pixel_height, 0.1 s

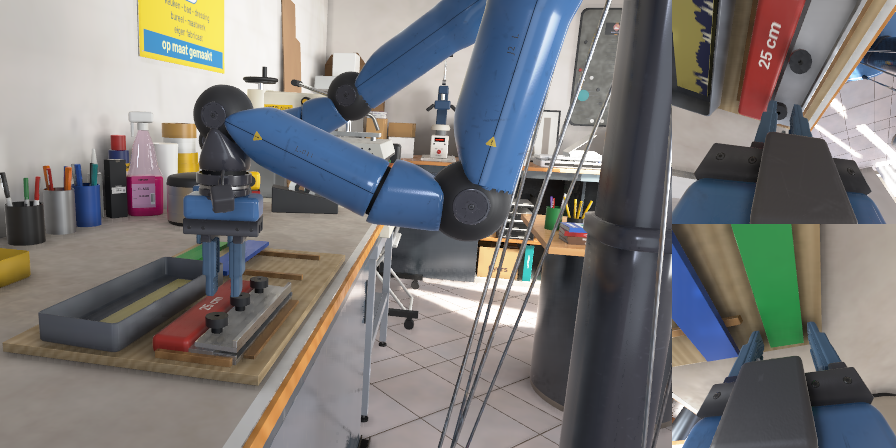R -263 290 1212, 0 100 0, -98 0 20, 64. L -141 229 697, 0 100 0, 100 0 -1, 22. Camera 323, 1 20 98, 100 -4 0

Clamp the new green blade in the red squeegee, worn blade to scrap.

R215240029500500500460 L223284094
